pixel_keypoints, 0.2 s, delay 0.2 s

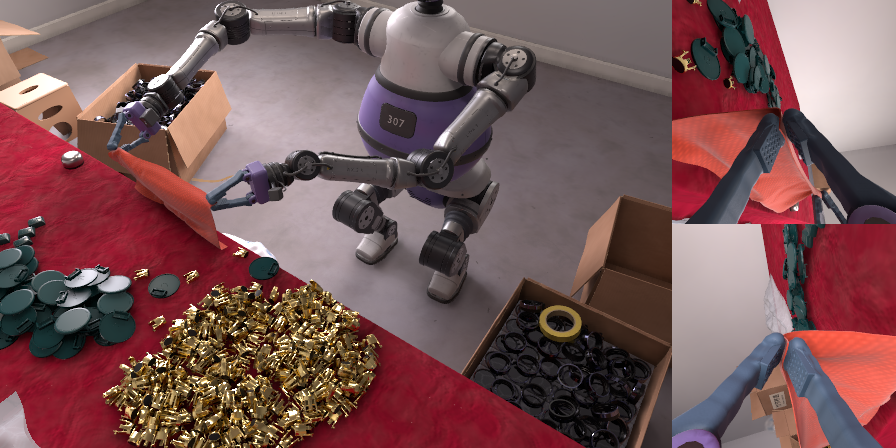R -526 -181 1257, -41 77 -49, 47 64 61, 1. L -258 -48 1109, -88 39 -28, -9 -70 -71, 2. Camera 1590, -2 -73 -69

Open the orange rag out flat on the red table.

R302364501271413506275420502 L419466503367496508369503504
